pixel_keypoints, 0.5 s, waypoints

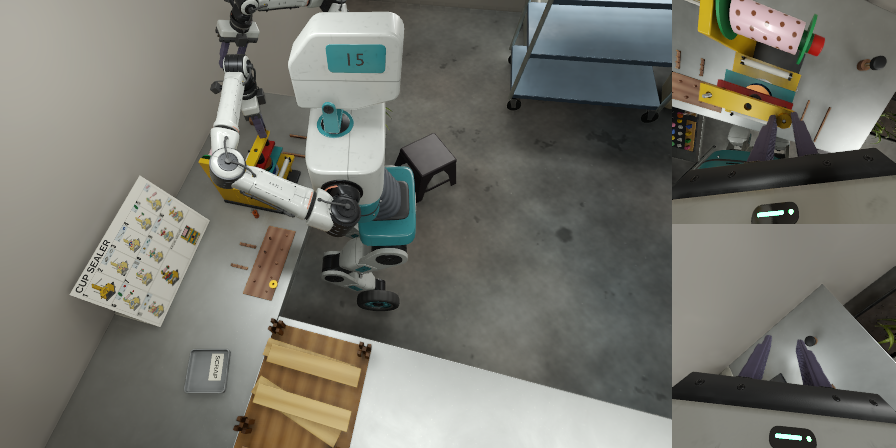R -379 -573 1346, -42 38 82, 82 -23 53, 46. L -247 -312 1257, 8 45 89, -20 -87 46, 27. Base. Camera 1209, -9 -45 -89

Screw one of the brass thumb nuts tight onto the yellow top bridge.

R400220500 L415321502428357495423362508 B500500500
